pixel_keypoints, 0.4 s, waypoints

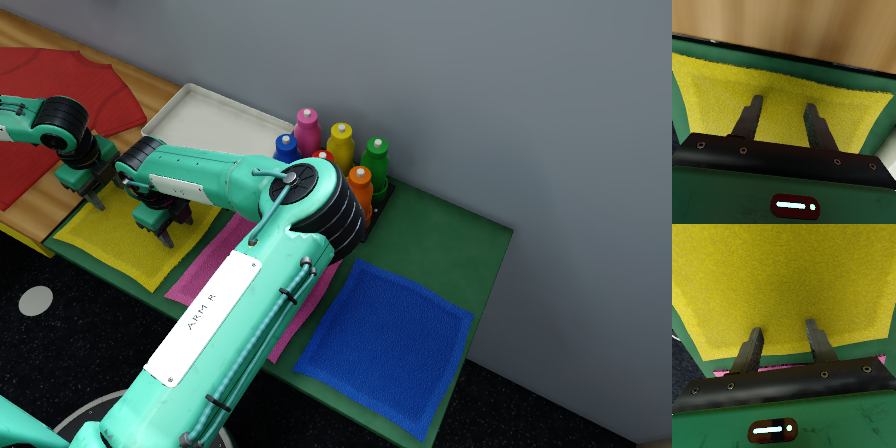R -316 13 935, -5 53 85, 47 -74 48, 52. L -472 -62 974, -3 52 86, 47 -75 47, 50. Base. Camera 841, 4 -51 -86

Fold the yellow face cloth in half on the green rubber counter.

R327459505 L250401505 B500500500
